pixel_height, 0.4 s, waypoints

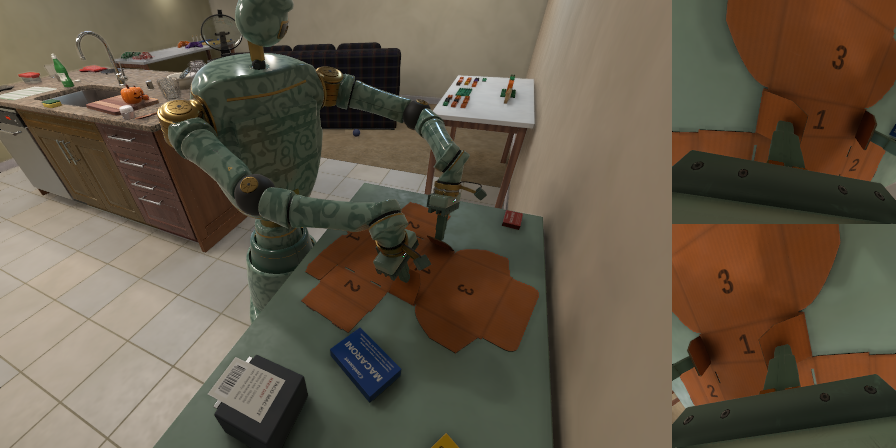R 141 582 547, 29 95 14, -61 30 -73, 0. L 266 581 698, -9 94 -32, -61 -31 -73, 0. Base. Camera 638, -3 60 80, 100 5 0

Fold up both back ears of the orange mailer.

R406281020501500499500 L434248021496500503500 B500500500
